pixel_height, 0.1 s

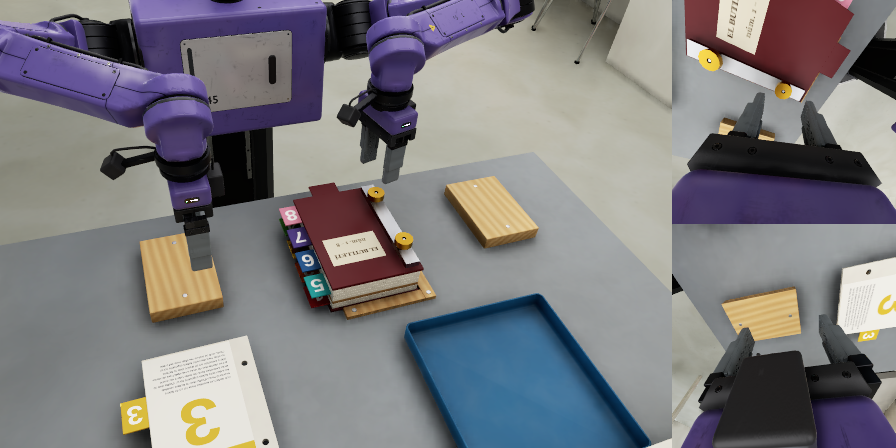R -168 590 598, 0 100 0, 32 0 -95, 94. L 107 583 780, 0 100 1, -54 -1 84, 52. Base. Camera 726, 4 68 73, 100 -6 0

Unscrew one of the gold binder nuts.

R194235136 L377175118500520500491 B500500500
